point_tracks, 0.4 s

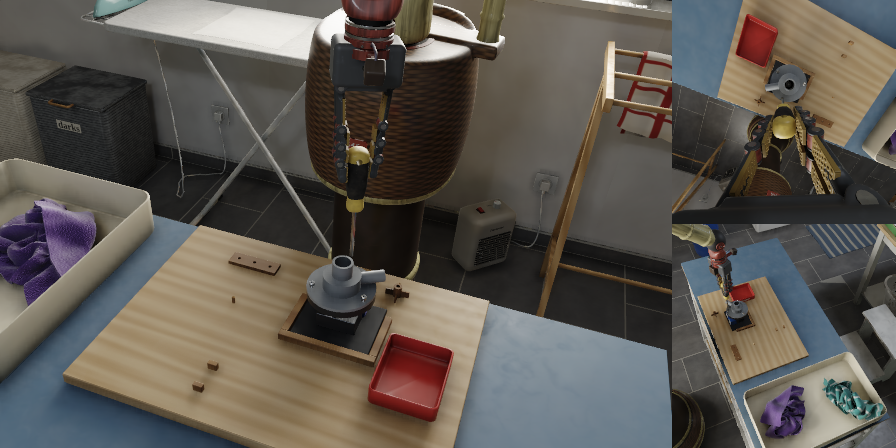R 31 -87 916, -6 83 56, -99 1 -12, 31. Camera 759, 4 -81 -59
0: (363.7, 81.9, 0.849)
1: (374.2, 161.8, 0.919)
2: (338.9, 161.8, 0.913)

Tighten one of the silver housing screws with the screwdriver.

0: (360.2, 80.0, 0.847)
1: (359.4, 157.9, 0.921)
2: (351.6, 163.1, 0.907)
